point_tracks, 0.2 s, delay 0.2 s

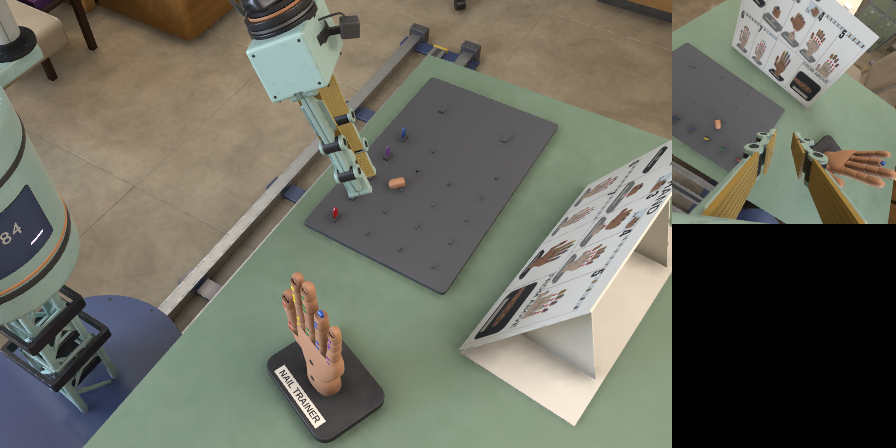R 31 -74 1011, 40 75 54, -17 63 -75, 31. Base. Camera 968, -5 -63 -78
0: (322.2, 100.6, 0.947)
1: (359.1, 160.9, 1.030)
2: (353.7, 181.5, 0.992)
base: (0.000, 0.000, 0.000)

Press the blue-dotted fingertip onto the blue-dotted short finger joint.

0: (335.5, 100.7, 1.029)
1: (365.9, 149.1, 1.125)
2: (368.2, 169.5, 1.088)
